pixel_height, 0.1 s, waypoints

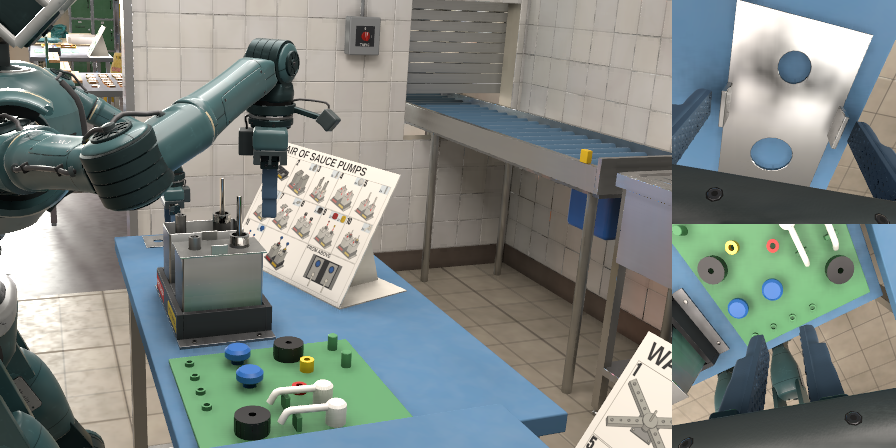R -85 306 1132, 0 100 1, 7 1 -100, 26. L -386 597 1925, 1 100 1, -33 -1 94, 107. Base. Camera 623, 1 28 96, 100 -4 0

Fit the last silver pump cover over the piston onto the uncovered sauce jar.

R269205317499500500500 L172233019500499500500 B500500500
